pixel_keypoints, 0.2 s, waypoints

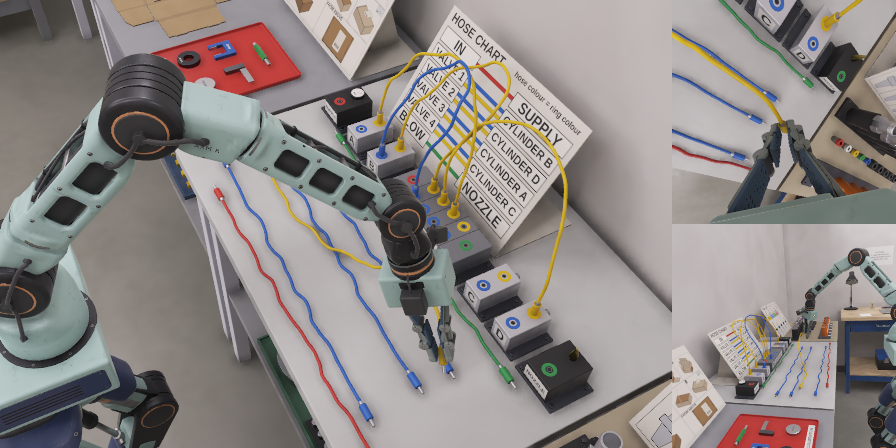R 161 192 1158, 29 75 59, 93 -7 -37, 12. Base. Camera 1121, 0 -65 -76

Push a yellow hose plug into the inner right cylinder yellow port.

R585594496598665502610667505 B500500500
